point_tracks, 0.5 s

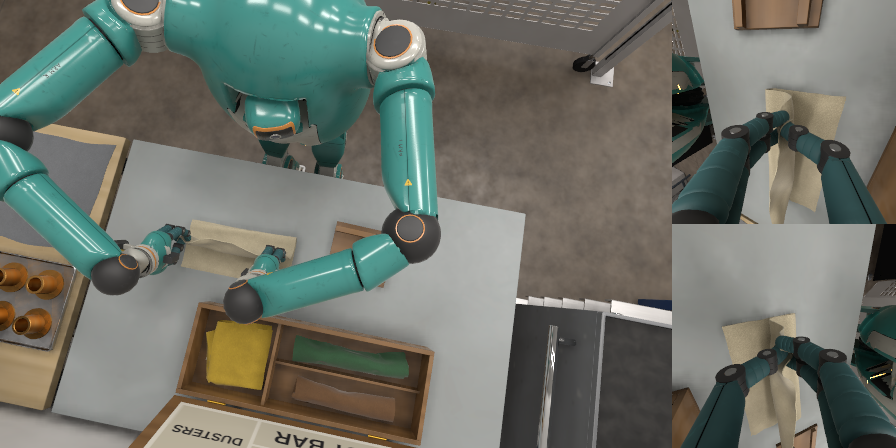R -359 36 867, 7 -21 97, 19 -96 -22, 0, tips 0 -4 145, 12 -1 144, -12 4 147. L -137 83 862, 7 -21 98, -18 96 22, 0, tips 0 2 144, 12 -2 147, -12 -5 148. Base. Camera 1804, 0 -17 -99
0: (152.0, 253.6, 0.750)
1: (179.9, 242.6, 0.870)
2: (180.7, 234.4, 0.865)
3: (0.000, -0.004, 0.145)
4: (0.012, -0.001, 0.144)
5: (-0.012, 0.004, 0.147)
10: (261.9, 277.3, 0.745)
11: (274.9, 263.1, 0.865)
12: (276.2, 255.0, 0.860)
13: (0.000, 0.002, 0.144)
14: (0.012, -0.002, 0.147)
15: (-0.012, -0.005, 0.148)
base: (0.000, 0.000, 0.000)

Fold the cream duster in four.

0: (149.1, 233.4, 0.726)
1: (177.8, 229.4, 0.846)
2: (179.0, 220.8, 0.844)
3: (0.000, 0.020, 0.129)
4: (0.012, -0.015, 0.137)
5: (-0.012, -0.019, 0.135)
10: (263.4, 257.6, 0.722)
11: (275.8, 250.8, 0.842)
12: (277.3, 242.2, 0.839)
13: (0.000, -0.022, 0.129)
14: (0.012, 0.018, 0.135)
15: (-0.012, 0.018, 0.135)
